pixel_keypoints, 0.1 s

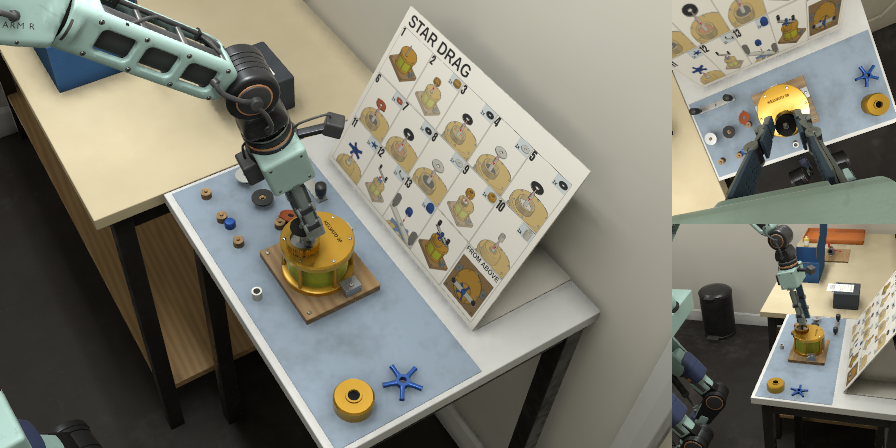R -42 -12 1228, 23 54 81, 42 70 -58, 35. Base. Camera 1857, 1 -65 -76

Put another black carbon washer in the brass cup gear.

R447413501463469500476506502 B500500500
